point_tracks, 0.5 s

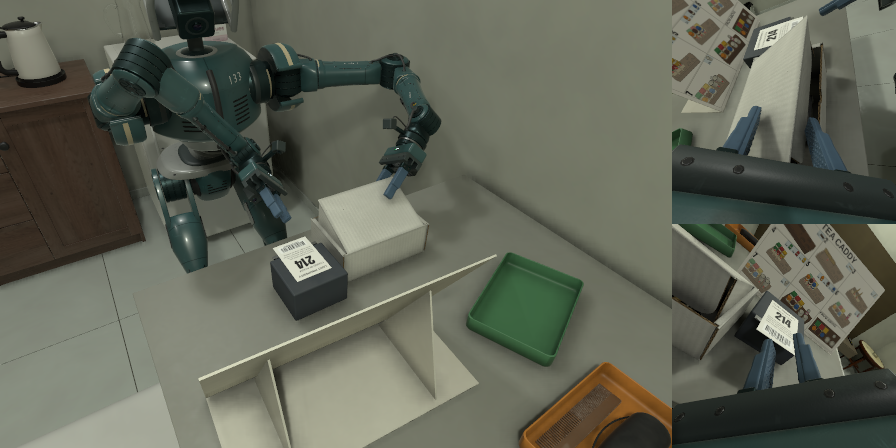R -118 -22 946, 48 71 -52, -44 -32 -84, 23. L 106 -71 1011, -51 84 -19, -42 -5 90, 54. Base. Camera 681, 0 -79 -62
0: (258.2, 176.3, 1.008)
1: (285.3, 216.2, 0.964)
2: (274.5, 209.4, 0.928)
10: (406.2, 149.7, 1.034)
11: (373.1, 192.1, 1.045)
12: (389.9, 191.7, 0.978)
base: (0.000, 0.000, 0.000)

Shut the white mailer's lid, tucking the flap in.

0: (251.8, 179.3, 1.001)
1: (276.4, 221.2, 0.957)
2: (271.0, 210.4, 0.921)
10: (411.2, 147.4, 1.015)
11: (369.2, 183.0, 1.050)
12: (390.3, 195.0, 0.982)
